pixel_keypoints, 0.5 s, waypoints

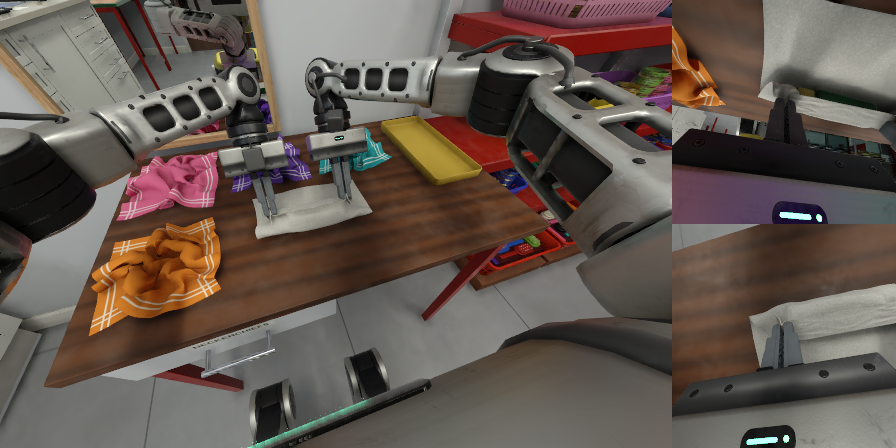R 17 -68 476, 17 93 32, -95 24 -21, 3. L -132 -31 444, 17 93 32, 95 -25 20, 3. Base. Head -17 50. Camera 1099, 0 -64 -77

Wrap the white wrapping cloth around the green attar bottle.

R497368534512452535499457533 L418389537441477538427482535 B500500500
